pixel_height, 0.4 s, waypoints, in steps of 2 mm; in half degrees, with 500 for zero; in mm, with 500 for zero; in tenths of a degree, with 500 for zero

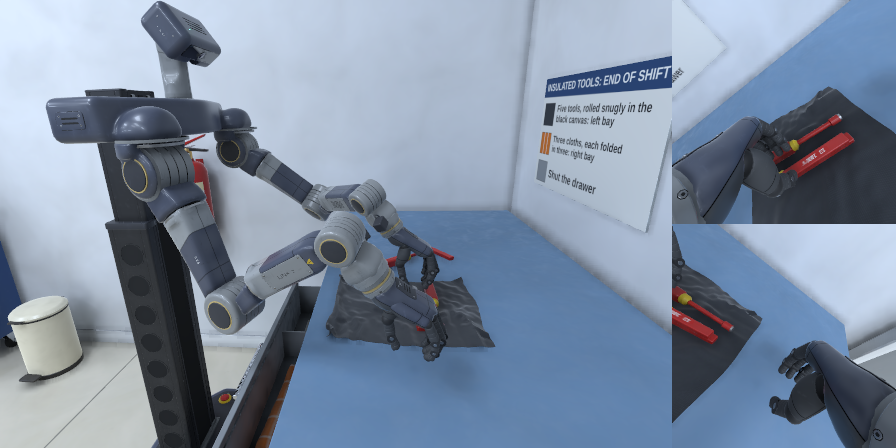R 116 390 532, 1 100 7, 99 0 -11, 36, tips 15 21 124, 21 72 125, 4 72 125, -13 72 122, -27 75 109. L 177 397 775, 0 100 -5, -100 0 9, 29, tips 15 -25 124, 21 -69 126, 4 -69 125, -13 -70 122, -27 -72 109. Base. Camera 1282, -1 30 95, 100 4 0

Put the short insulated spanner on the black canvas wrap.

R410342446500500500501t500501500i500500500m500500500r500500500l500500500 L424256446500478500502t500501500i500499500m500499500r500500500l499499500 B500500500
